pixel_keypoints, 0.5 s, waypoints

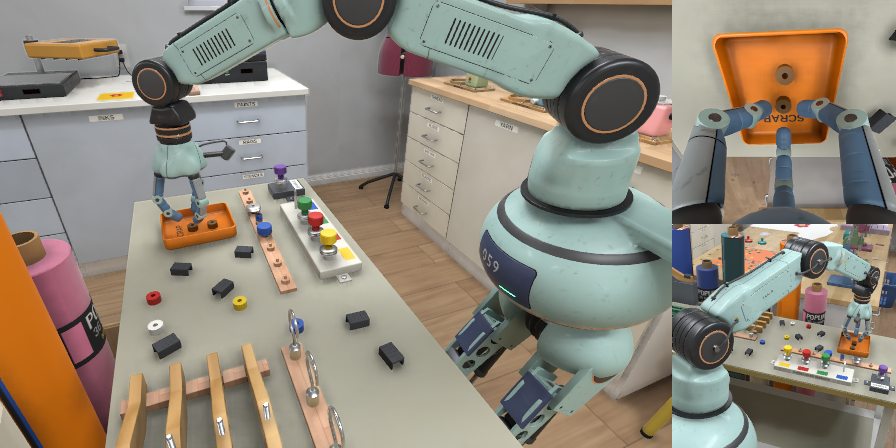R -292 -22 775, -2 87 50, -14 49 -86, 30, tips 0 -23 146, 21 12 146, -19 11 146. Base. Camera 412, 1 -87 -50

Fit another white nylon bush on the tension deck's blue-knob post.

R328397367345483384337506369t500499500i500500500m499501500 B500500500
